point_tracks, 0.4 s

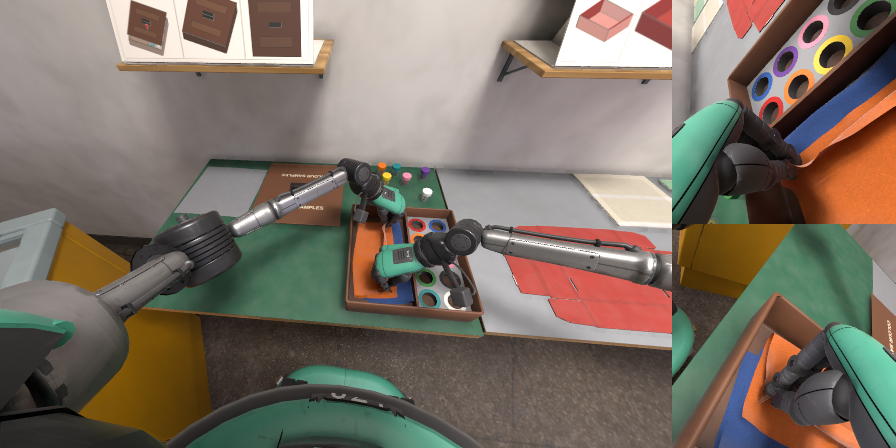R 122 147 543, 1 62 79, -100 -7 6, 0, tips 13 42 124, 23 47 125, 4 51 127, -13 47 121, -28 49 109. L 147 -5 656, 2 48 88, -100 -5 5, 0, tips 14 -45 125, 23 -51 126, 4 -49 127, -13 -47 122, -28 -49 109. Base. Head 8 46. Camera 560, -1 -62 -78
0: (395.3, 259.2, 0.449)
1: (389.4, 283.9, 0.542)
2: (381.0, 283.2, 0.543)
3: (0.013, 0.042, 0.124)
4: (0.023, 0.047, 0.125)
5: (0.004, 0.051, 0.127)
6: (-0.013, 0.047, 0.121)
7: (-0.028, 0.049, 0.109)
10: (393.6, 197.4, 0.551)
11: (381.6, 221.0, 0.657)
12: (388.4, 221.3, 0.656)
13: (0.014, -0.045, 0.125)
14: (0.023, -0.051, 0.126)
15: (0.004, -0.049, 0.127)
16: (-0.013, -0.047, 0.122)
17: (-0.028, -0.049, 0.109)
base: (0.000, 0.000, 0.000)
head: (0.140, 0.803)

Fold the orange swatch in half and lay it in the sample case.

0: (395.5, 259.2, 0.449)
1: (392.0, 284.1, 0.542)
2: (378.8, 283.0, 0.544)
3: (0.015, 0.029, 0.124)
4: (0.023, 0.063, 0.126)
5: (0.004, 0.062, 0.125)
6: (-0.014, 0.068, 0.123)
7: (-0.028, 0.066, 0.109)
10: (393.6, 197.5, 0.551)
11: (379.7, 220.9, 0.657)
12: (390.4, 221.5, 0.655)
13: (0.015, -0.030, 0.124)
14: (0.022, -0.061, 0.125)
15: (0.004, -0.065, 0.127)
16: (-0.013, -0.063, 0.123)
17: (-0.028, -0.065, 0.109)
head: (0.141, 0.803)
